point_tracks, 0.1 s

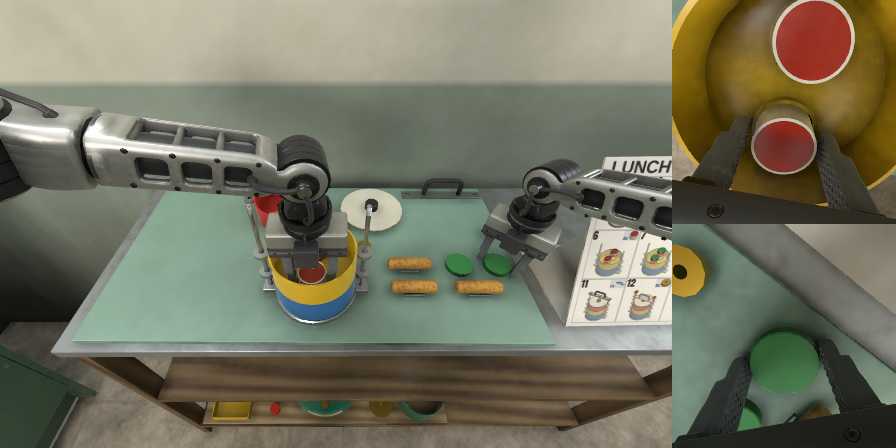R 336 79 607, -1 70 72, 76 47 -45, 57. L -40 83 486, 0 70 72, 100 0 0, 55. Base. Head 0 46. Camera 518, 0 -69 -72
0: (524.6, 220.6, 0.521)
1: (479.0, 251.8, 0.625)
2: (516.9, 271.5, 0.590)
10: (305.8, 222.3, 0.400)
11: (333.8, 272.7, 0.486)
12: (288.4, 273.0, 0.486)
base: (0.000, 0.000, 0.000)
head: (-0.001, 0.803)

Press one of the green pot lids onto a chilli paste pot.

0: (525.0, 220.8, 0.521)
1: (486.3, 255.6, 0.618)
2: (509.6, 267.7, 0.596)
10: (305.8, 222.3, 0.400)
11: (335.6, 272.7, 0.486)
12: (286.6, 273.0, 0.486)
